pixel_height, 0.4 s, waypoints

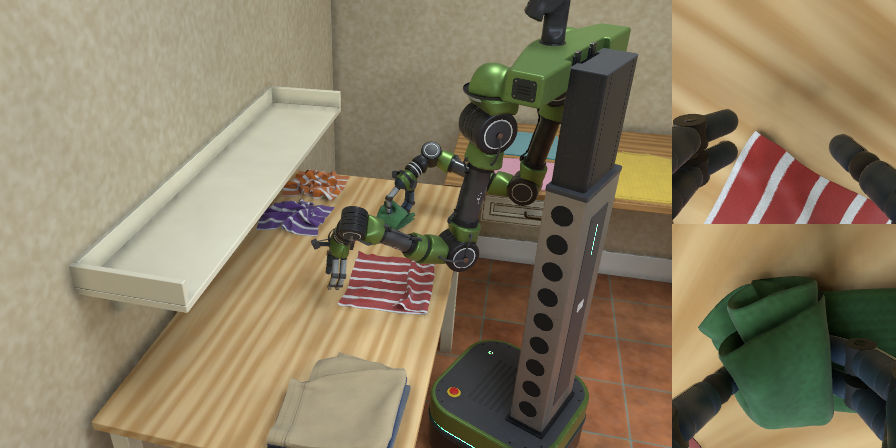R 188 1144 2009, -33 92 -22, 76 39 51, 41, tips 0 -30 146, 12 28 147, -12 28 146. L -39 1096 1538, -23 97 -4, -21 0 98, 60, tips 0 39 145, 12 -38 146, -12 -38 146. Base. Camera 1182, -1 51 86, 100 2 0

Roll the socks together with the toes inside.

R396209038505500493512t500494500i500506500m500506500 L330276086500501499501t500501500i500500500m500500500 B500500500
